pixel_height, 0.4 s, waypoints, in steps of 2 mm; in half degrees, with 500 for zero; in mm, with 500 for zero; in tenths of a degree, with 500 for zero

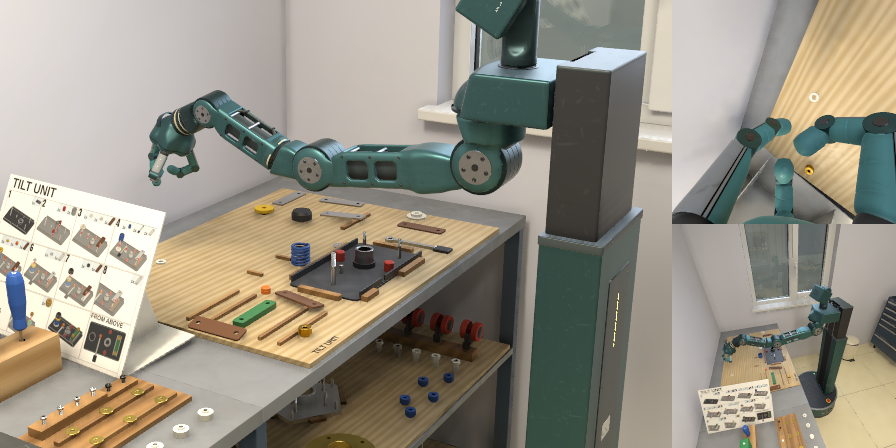R -386 643 2162, -38 90 22, 69 43 -57, 10, tips 0 1 152, 17 10 112, -17 10 113. Base. Camera 1629, 0 33 95, 100 0 0

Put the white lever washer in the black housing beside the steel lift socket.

R161230434499518519500t500500500i500500501m500500500 B500500500
